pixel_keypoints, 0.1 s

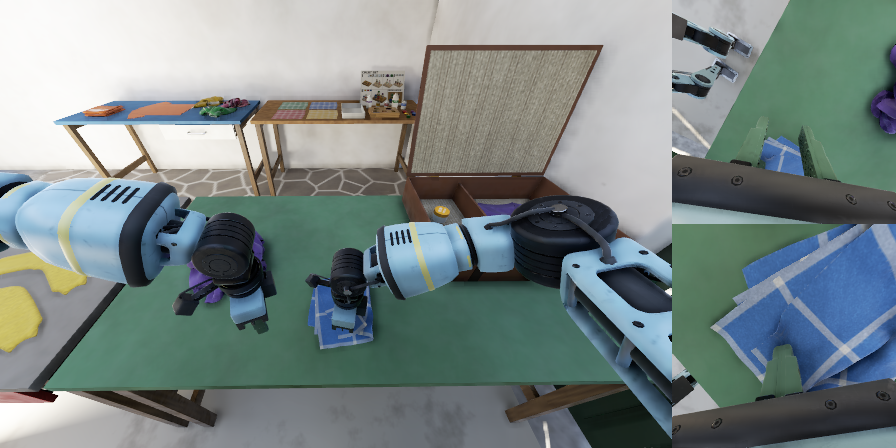R 23 250 568, -1 76 65, 19 -64 74, 0. L -152 187 451, 1 75 66, -36 -61 70, 37. Base. Head 0 41. Camera 1378, 0 -75 -66

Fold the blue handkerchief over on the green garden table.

R510606503507650502509639502 L408585501 B500500500 E500500
